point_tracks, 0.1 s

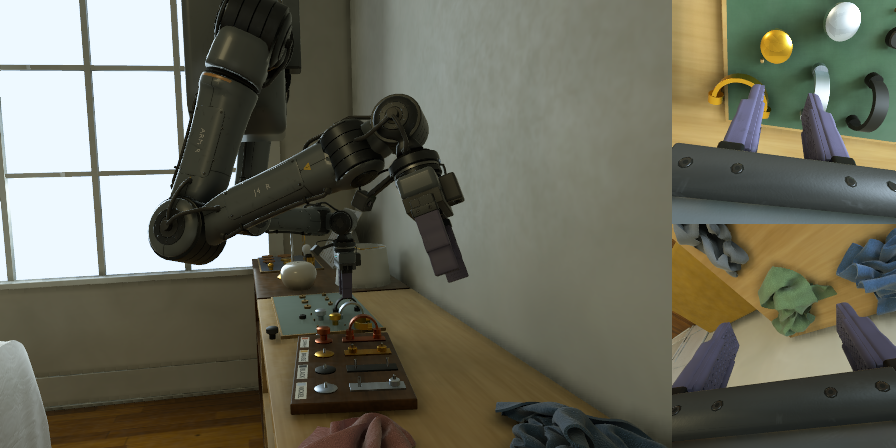R 145 55 661, 27 92 -28, 34 18 92, 94. L 28 201 1537, 3 100 9, -16 -9 98, 38. Base. Camera 448, -3 -100 -9
0: (419.3, 181.7, 0.695)
1: (442.6, 261.8, 0.609)
2: (455.1, 270.8, 0.714)
10: (343.4, 250.7, 1.526)
11: (342.8, 288.9, 1.566)
12: (346.3, 293.1, 1.509)
base: (0.000, 0.000, 0.000)

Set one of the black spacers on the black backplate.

0: (419.1, 181.4, 0.694)
1: (442.5, 261.4, 0.608)
2: (455.1, 270.4, 0.713)
10: (324.8, 251.5, 1.550)
11: (323.8, 289.2, 1.589)
12: (328.3, 293.2, 1.534)
